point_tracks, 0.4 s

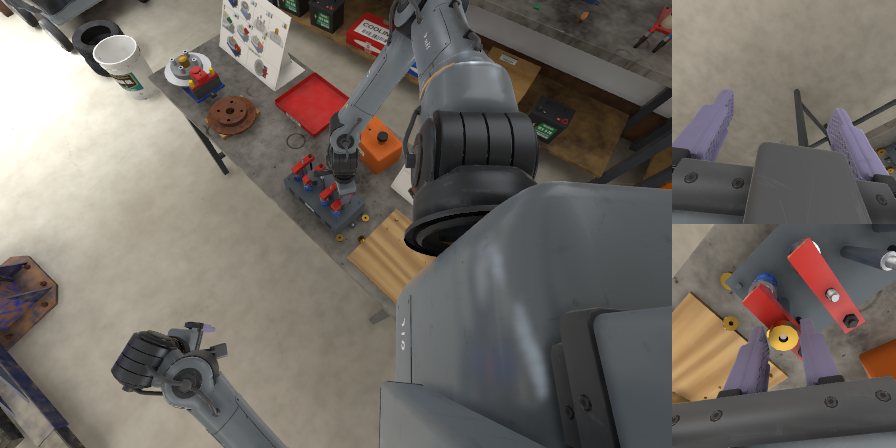R 24 -95 954, 1 37 93, -26 -90 36, 32. L -301 291 657, 0 38 93, 9 -92 37, 94. Base. Head -85 68. Camera 1020, 0 -38 -93
0: (342.9, 174.5, 0.842)
1: (344.5, 200.8, 0.944)
2: (340.2, 187.1, 0.963)
10: (173.2, 355.1, 0.546)
11: (207.0, 326.0, 0.679)
12: (193.8, 381.5, 0.636)
base: (0.000, 0.000, 0.000)
head: (-1.484, 1.186)

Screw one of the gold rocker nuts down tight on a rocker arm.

0: (342.9, 174.5, 0.842)
1: (343.2, 196.6, 0.950)
2: (341.5, 191.2, 0.957)
